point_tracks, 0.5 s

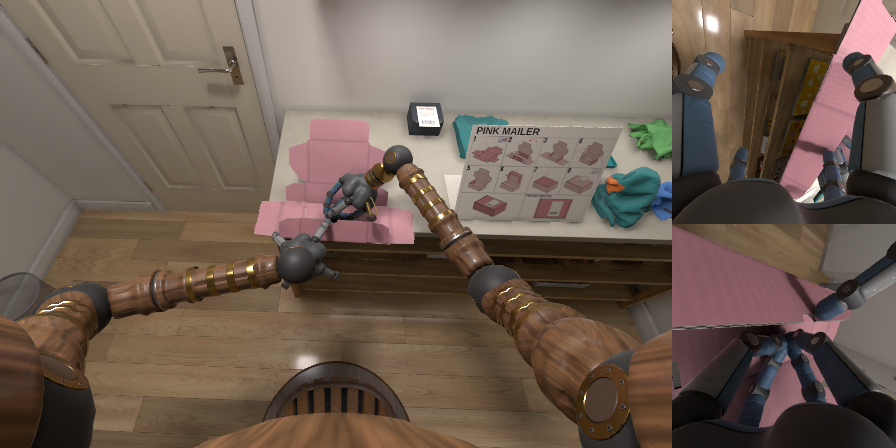R -15 -36 1011, -66 50 56, -65 -75 -10, 0, tips 0 -5 175, 10 2 179, 2 13 180, -8 5 178. L -91 95 937, -3 3 100, -83 -55 -1, 195, tips 0 110 179, 110 0 179, 0 -110 179, -116 1 177. Base. Head 0 58. Camera 1678, 0 -53 -85
0: (355.9, 191.8, 0.944)
1: (332.3, 214.5, 1.012)
2: (328.4, 209.9, 1.010)
3: (0.000, -0.005, 0.175)
4: (0.010, 0.002, 0.179)
5: (0.002, 0.013, 0.180)
6: (-0.008, 0.005, 0.178)
10: (301.8, 257.5, 0.817)
11: (275.5, 234.6, 0.936)
12: (334.5, 273.6, 0.937)
13: (0.000, 0.110, 0.179)
14: (0.110, 0.000, 0.179)
15: (0.000, -0.110, 0.179)
16: (-0.116, 0.001, 0.177)
base: (0.000, 0.000, 0.000)
head: (-0.001, 1.011)

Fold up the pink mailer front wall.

0: (355.2, 193.3, 0.949)
1: (332.0, 215.9, 1.017)
2: (328.0, 211.4, 1.015)
3: (0.000, 0.011, 0.165)
4: (-0.024, 0.000, 0.155)
5: (0.000, -0.023, 0.155)
6: (0.022, 0.000, 0.156)
10: (302.3, 254.4, 0.828)
11: (276.0, 232.4, 0.947)
12: (334.6, 270.6, 0.949)
16: (-0.113, 0.001, 0.177)
